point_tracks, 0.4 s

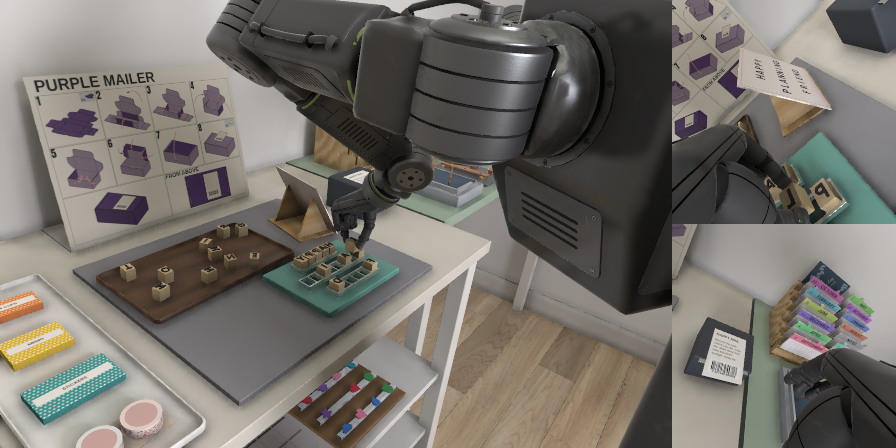R 232 -196 975, -9 90 43, -37 -43 82, 81, tips 13 -10 103, 18 89 104, 3 90 105, -11 90 102, -24 88 86. L 29 29 891, -9 90 43, 77 33 -54, 8, tips 14 -25 104, 14 -52 106, 6 -38 53, -8 -35 47, -18 -35 43. Base. Camera 1275, 9 -90 -43
0: (465.8, 58.6, 0.924)
1: (468.8, 129.6, 0.934)
2: (439.6, 116.0, 1.017)
3: (0.013, -0.010, 0.103)
4: (0.018, 0.089, 0.104)
5: (0.003, 0.090, 0.105)
6: (-0.011, 0.090, 0.102)
7: (-0.024, 0.088, 0.086)
10: (358.7, 175.9, 0.839)
11: (357.6, 241.8, 0.883)
12: (345.3, 236.3, 0.898)
13: (0.014, -0.025, 0.104)
14: (0.014, -0.052, 0.106)
15: (0.006, -0.038, 0.053)
16: (-0.008, -0.035, 0.047)
17: (-0.018, -0.035, 0.043)
base: (0.000, 0.000, 0.000)

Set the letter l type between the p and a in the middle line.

0: (465.9, 58.6, 0.924)
1: (468.9, 129.6, 0.934)
2: (439.7, 115.9, 1.017)
10: (358.5, 187.8, 0.850)
11: (354.3, 251.6, 0.895)
12: (345.6, 247.5, 0.906)
13: (0.015, -0.036, 0.101)
14: (0.015, -0.041, 0.102)
16: (-0.008, -0.034, 0.048)
